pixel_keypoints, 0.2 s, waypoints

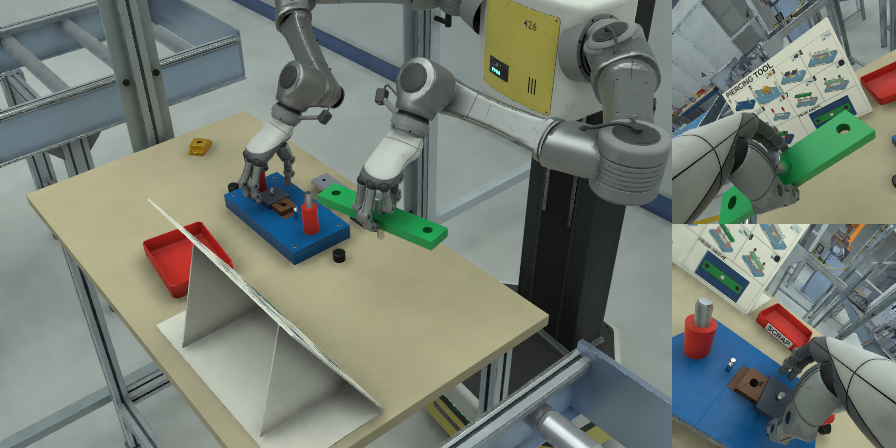R -136 -76 1670, 6 80 60, -80 40 -45, 66, tips 12 10 134, 26 92 136, 7 92 136, -11 43 71. L 76 -17 1348, 6 81 59, 63 -49 61, 41, tips 14 -21 134, 26 -78 135, 7 -79 135, -11 -47 60. Base. Camera 986, -5 -80 -59

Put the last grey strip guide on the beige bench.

R430381505454441505418465504t500500500m500500500r500500499 L542392499552472496535492503t501457485i497523493m498522492r500501500 B500500500
